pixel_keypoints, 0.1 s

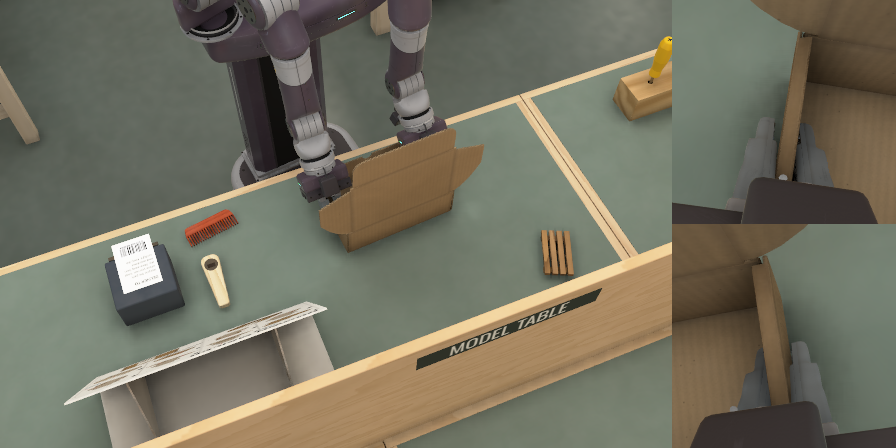R 2 -2 1594, 27 87 41, -91 37 -18, 13. L 212 -94 1633, 34 86 39, -90 41 -12, 16. Base. Camera 1380, -4 -53 -85

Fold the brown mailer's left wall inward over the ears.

R483420505504497502495503504 L582360506593441507606432506 B500500500
